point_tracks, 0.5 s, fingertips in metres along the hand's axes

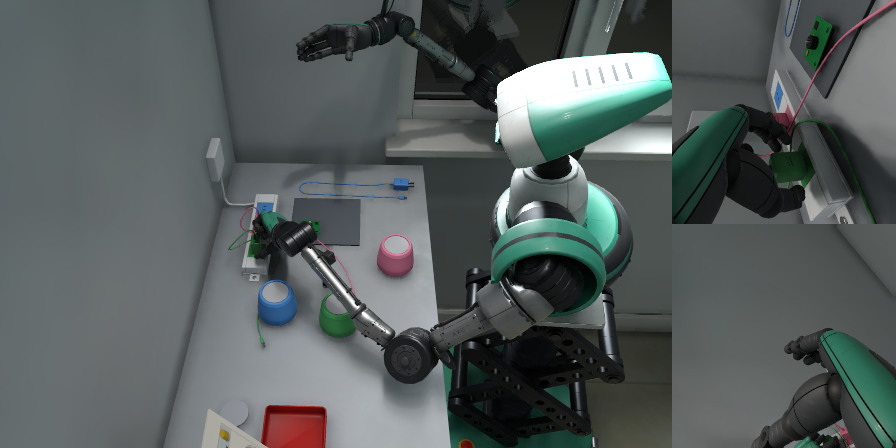R -25 -382 1331, -40 68 -61, -91 -28 30, 96, tips 15 -12 123, 21 106 124, 4 106 125, -13 107 122, -28 104 102. L -180 49 1446, -63 46 63, -9 76 -65, 48, tips 14 -16 124, 24 -79 126, 6 -78 125, -10 -40 65, -22 -39 58. Base. Camera 1962, -1 -71 -71
0: (345.3, 24.5, 1.404)
1: (348.0, 55.7, 1.314)
2: (300.4, 45.5, 1.348)
3 thumb: (0.015, -0.012, 0.123)
4 index: (0.021, 0.106, 0.124)
5 middle: (0.004, 0.106, 0.125)
6 ring: (-0.013, 0.107, 0.122)
7 little: (-0.028, 0.104, 0.102)
10: (289.0, 220.2, 1.371)
11: (257.9, 254.6, 1.424)
12: (262.6, 232.6, 1.468)
13 thumb: (0.014, -0.016, 0.124)
14 index: (0.024, -0.079, 0.126)
15 middle: (0.006, -0.078, 0.125)
16 ring: (-0.010, -0.040, 0.065)
17 little: (-0.022, -0.039, 0.058)
base: (0.000, 0.000, 0.000)

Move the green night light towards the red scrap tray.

0: (345.2, 24.6, 1.404)
1: (347.9, 55.8, 1.314)
2: (300.3, 45.6, 1.348)
10: (292.2, 217.7, 1.363)
11: (260.3, 254.7, 1.412)
12: (265.9, 228.1, 1.465)
13 thumb: (0.015, -0.008, 0.124)
14 index: (0.024, -0.085, 0.126)
15 middle: (0.006, -0.085, 0.125)
16 ring: (-0.010, -0.040, 0.066)
17 little: (-0.021, -0.039, 0.060)
